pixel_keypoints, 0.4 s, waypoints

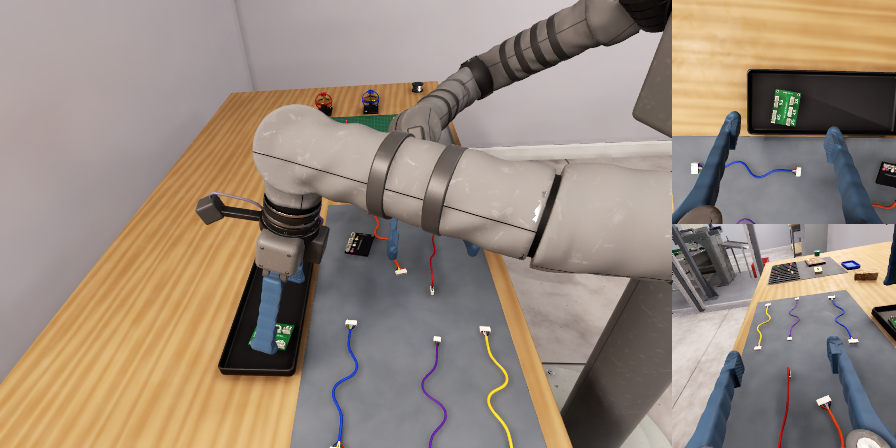R 152 37 623, 1 86 -52, -100 5 6, 110. L -78 114 553, -16 75 64, 22 -61 76, 110. Camera 501, -8 -79 -61

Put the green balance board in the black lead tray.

R584382473636467470553474470 L475468407478529425449633418
